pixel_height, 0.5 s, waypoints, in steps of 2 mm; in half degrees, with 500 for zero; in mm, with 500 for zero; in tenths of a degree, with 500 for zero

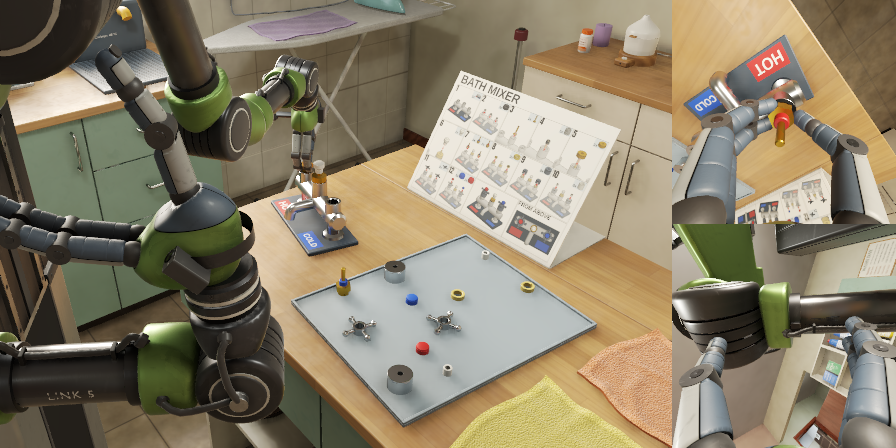R -192 202 422, -72 -69 -5, -69 72 -6, 126, tips 0 -75 146, 12 74 147, -12 74 147. L -67 695 1371, -1 100 -2, 19 2 98, 17, tips 0 18 144, 12 -16 145, -12 -17 146. Base. Camera 1666, 0 53 85, 100 0 0

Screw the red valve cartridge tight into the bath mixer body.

R052147732500500500500i500500500m500500500 L305162486500486499504t500502500i500498500m500498500 B500500500
